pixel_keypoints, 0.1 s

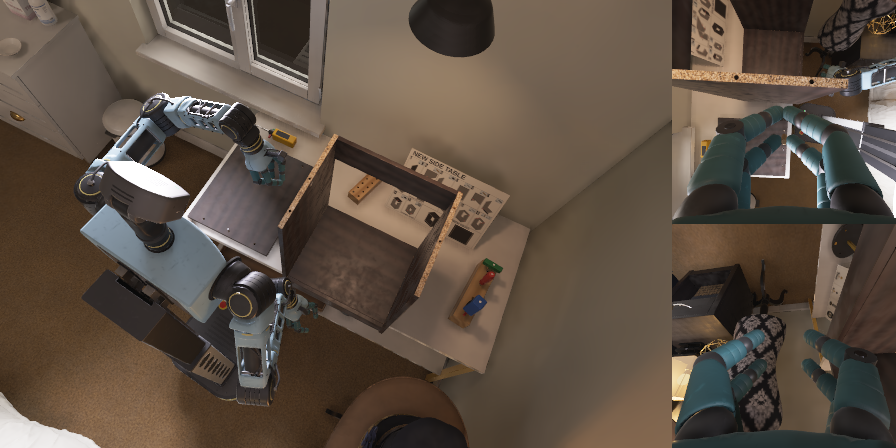R -101 332 1504, 35 61 72, 54 -75 38, 40, tips 19 -28 131, 19 28 131, -19 28 131, -19 -28 131. L -170 -125 1214, 29 53 80, -40 82 -40, 0, tips 19 6 130, 19 -7 131, -19 -10 131, -19 10 131. Base. Camera 2448, 8 -40 -91

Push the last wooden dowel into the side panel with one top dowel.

R455618500464655499476630501t500500500i500500500m500500500r500499500 L433406472448456471452447471t500497499i500504499m500506498r500494498 B500500500
